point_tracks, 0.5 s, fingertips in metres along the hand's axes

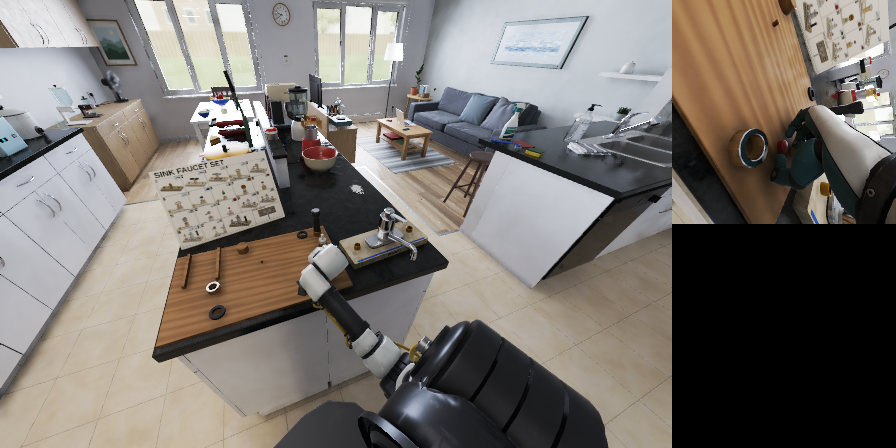R -35 162 781, 30 54 79, -67 -47 58, 17, tips 17 25 107, 17 70 108, 6 43 74, -10 40 66, -21 39 59. Base. Head -42 38. Camera 624, 0 -78 -63
0: (312.0, 254.6, 0.687)
1: (328.4, 272.6, 0.771)
2: (321.6, 266.3, 0.792)
3 thumb: (0.017, 0.025, 0.107)
4 index: (0.017, 0.070, 0.108)
5 middle: (0.006, 0.043, 0.074)
6 ring: (-0.010, 0.040, 0.066)
7 little: (-0.021, 0.039, 0.059)
base: (0.000, 0.000, 0.000)
head: (-0.733, 0.671)

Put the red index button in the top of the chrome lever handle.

0: (311.9, 255.0, 0.688)
1: (327.6, 272.3, 0.774)
2: (322.3, 267.4, 0.790)
3 thumb: (0.017, 0.030, 0.107)
4 index: (0.017, 0.062, 0.108)
5 middle: (0.006, 0.044, 0.074)
